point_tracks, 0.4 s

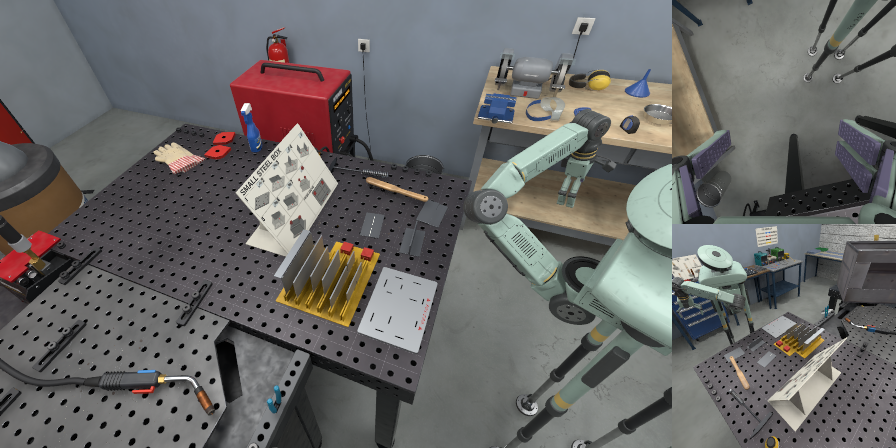R 757 -100 1167, 24 70 67, -65 63 -43, 120. Base. Camera 1001, -7 -69 -72
0: (579.7, 161.1, 1.086)
1: (579.7, 179.0, 1.197)
2: (563.5, 205.1, 1.137)
base: (0.000, 0.000, 0.000)

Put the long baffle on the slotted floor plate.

0: (576.2, 160.8, 1.086)
1: (570.5, 180.4, 1.204)
2: (551.2, 202.2, 1.142)
